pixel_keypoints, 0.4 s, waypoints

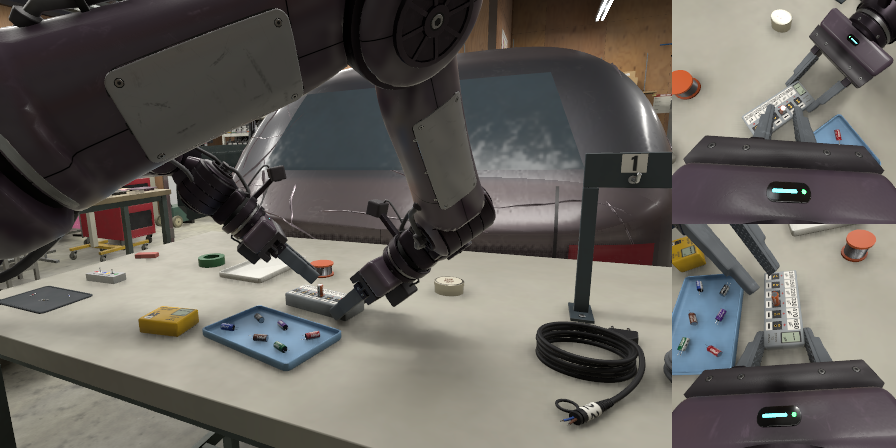R 23 130 682, -57 59 57, 60 -17 78, 55. L -46 78 693, 71 64 28, 22 17 -96, 26. Camera 275, -3 -98 -19

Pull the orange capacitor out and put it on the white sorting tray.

R561560500501629506525611495 L422524510479597514474586507
